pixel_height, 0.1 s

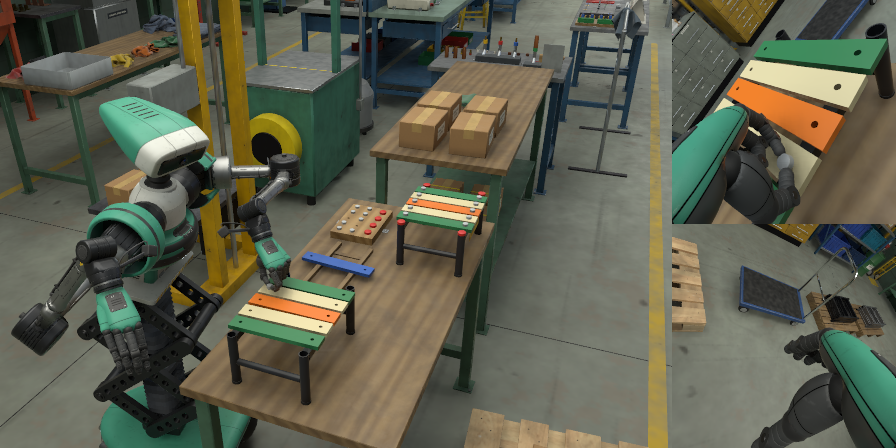R -432 873 1063, 0 100 1, 52 0 -85, 96, tips 15 -12 123, 21 106 124, 4 106 125, -13 107 122, -28 104 102. L -196 1016 1490, -1 100 -3, -60 2 80, 7, tips 17 -31 107, 18 -61 108, 7 -45 63, -10 -43 56, -22 -42 51. Base. Camera 1179, -1 48 88, 100 2 0

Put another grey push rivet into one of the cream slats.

L271281181500500500504t500503500i500498499m500500500r500500500l500500500 B500500500
